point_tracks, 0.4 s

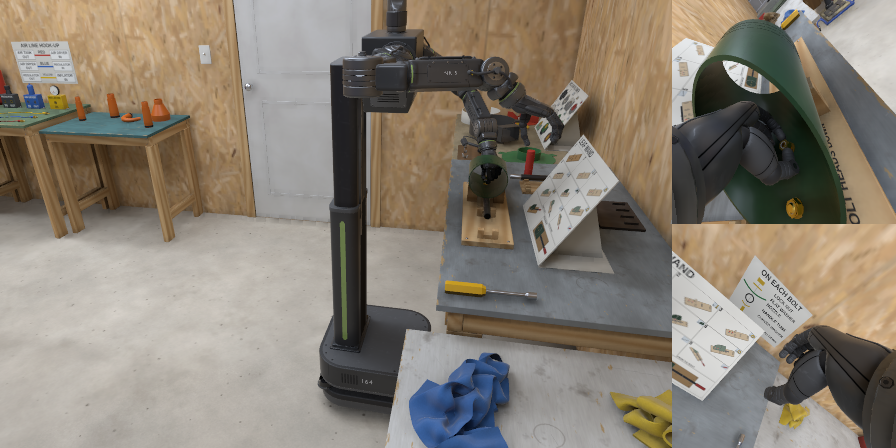R 490 -203 1182, 23 90 38, 94 -11 -31, 45, tips 12 11 105, 18 67 105, 3 68 105, -11 68 102, -23 70 92. L 540 -148 1776, 3 90 43, -7 -43 90, 6, tips 15 -25 90, 15 -51 91, 6 -37 58, -8 -35 51, -18 -34 46. Base. Camera 1595, -3 -90 -43
0: (535.3, 88.4, 1.137)
1: (524.8, 140.6, 1.192)
2: (553.7, 136.2, 1.172)
3: (0.012, 0.011, 0.105)
4: (0.018, 0.067, 0.105)
5: (0.003, 0.068, 0.105)
6: (-0.011, 0.068, 0.102)
7: (-0.023, 0.070, 0.092)
10: (488.6, 149.8, 1.724)
11: (483.7, 180.7, 1.788)
12: (486.2, 183.3, 1.764)
13: (0.015, -0.025, 0.090)
14: (0.015, -0.051, 0.091)
15: (0.006, -0.037, 0.058)
16: (-0.008, -0.035, 0.051)
17: (-0.018, -0.034, 0.046)
base: (0.000, 0.000, 0.000)

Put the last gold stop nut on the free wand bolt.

0: (535.2, 88.4, 1.137)
1: (524.8, 140.6, 1.192)
2: (553.6, 136.2, 1.173)
10: (488.6, 149.8, 1.724)
11: (484.0, 181.0, 1.785)
12: (485.9, 183.0, 1.767)
13: (0.014, -0.034, 0.087)
14: (0.017, -0.040, 0.087)
15: (0.006, -0.038, 0.058)
16: (-0.009, -0.035, 0.052)
